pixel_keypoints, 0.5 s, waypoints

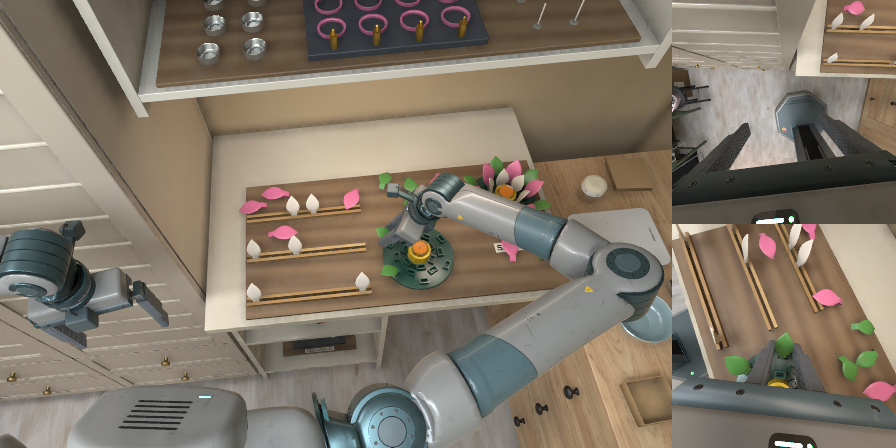R 125 27 1198, -34 32 88, 42 -79 45, 33. L -363 178 837, 4 50 86, 96 -24 10, 128. Base. Camera 1120, -4 -50 -86

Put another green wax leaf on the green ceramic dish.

R573494509547529510553507507 L254616500330638500243672500 B500500500
